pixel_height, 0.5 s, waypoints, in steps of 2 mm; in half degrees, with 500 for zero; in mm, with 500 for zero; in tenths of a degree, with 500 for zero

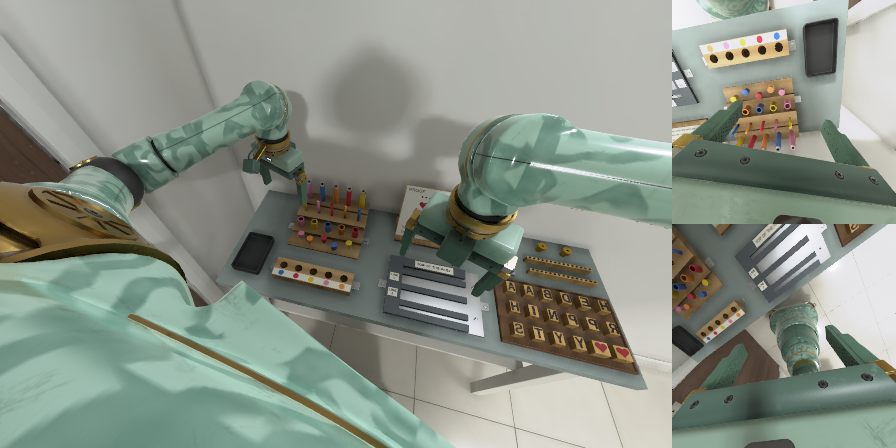R 167 358 194, 0 100 0, 81 0 -59, 110. L -126 444 457, 0 100 0, -81 1 59, 110. Base. Camera 1488, 0 79 62, 100 0 0

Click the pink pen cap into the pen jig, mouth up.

R443267565500500500500 L285188523500500500500 B513401509
